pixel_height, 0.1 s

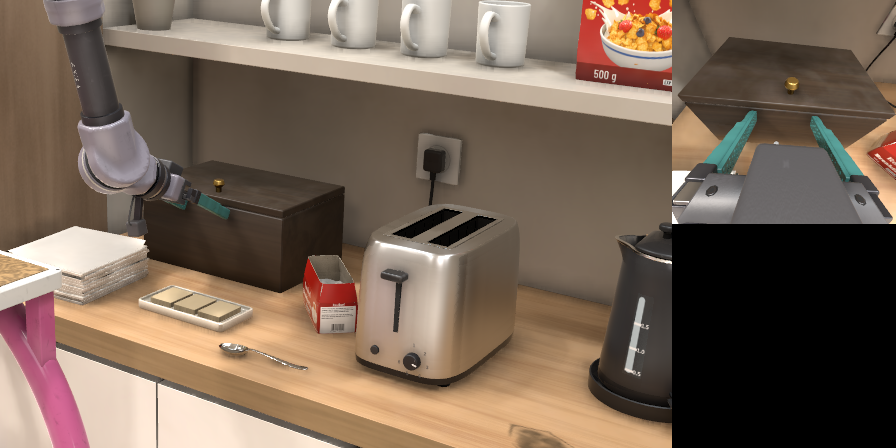R -208 507 1705, 45 50 74, 85 0 -52, 80. Camera 632, 1 30 96, 100 -4 0

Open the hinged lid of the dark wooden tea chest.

R201205128500500500500
